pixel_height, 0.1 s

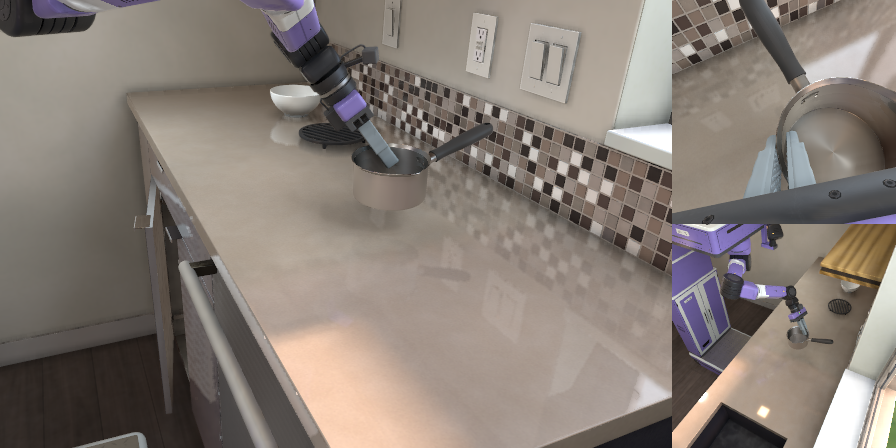R 107 349 1019, 62 79 5, 13 -4 -99, 9. Camera 452, 2 43 90, 100 -4 0

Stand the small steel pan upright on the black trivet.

R377147104499492500491
